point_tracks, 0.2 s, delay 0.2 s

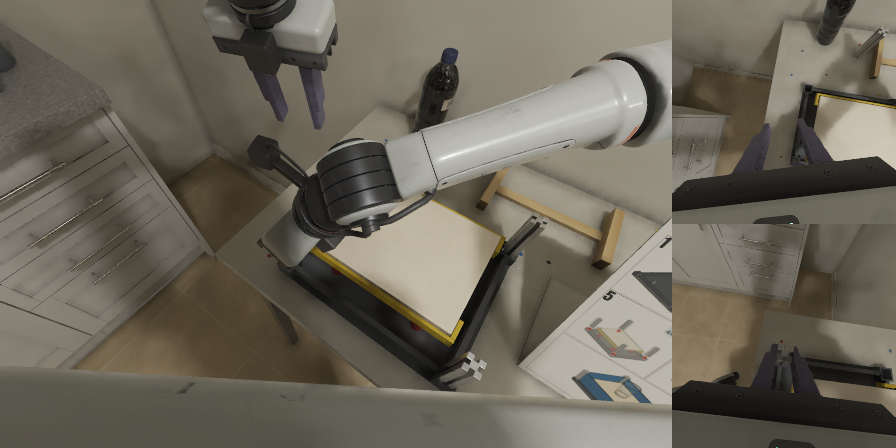R -89 22 486, -42 22 88, 60 -66 45, 24. L -54 -165 451, 9 30 95, 95 26 -17, 50. Base. Head 3 56. Camera 1331, 0 -56 -83
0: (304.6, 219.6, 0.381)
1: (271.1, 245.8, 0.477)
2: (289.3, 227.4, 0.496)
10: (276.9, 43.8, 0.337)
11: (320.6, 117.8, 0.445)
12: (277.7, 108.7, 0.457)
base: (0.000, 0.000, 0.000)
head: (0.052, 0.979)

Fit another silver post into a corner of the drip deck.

0: (305.3, 224.3, 0.390)
1: (277.2, 244.0, 0.491)
2: (285.5, 235.6, 0.500)
head: (0.051, 0.978)
